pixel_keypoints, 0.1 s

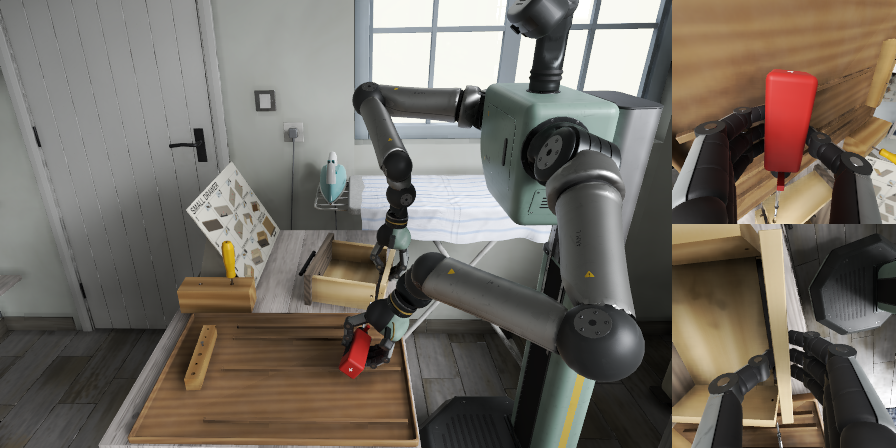R 146 131 1277, -9 89 44, 97 19 -17, 8, tips 0 -15 145, 23 11 146, 0 11 146, -23 11 146. L 49 271 997, -53 70 48, -82 -57 -6, 35, tips 0 28 145, 23 -25 146, 0 -25 146, -23 -25 147. Base. Camera 725, -2 -91 -42

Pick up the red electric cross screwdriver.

R557512499547567499554569501t500532482i500482491m500478488r500483492 L553634499514674500529690499t500464484i500519494m500520494r500521493 B500500500
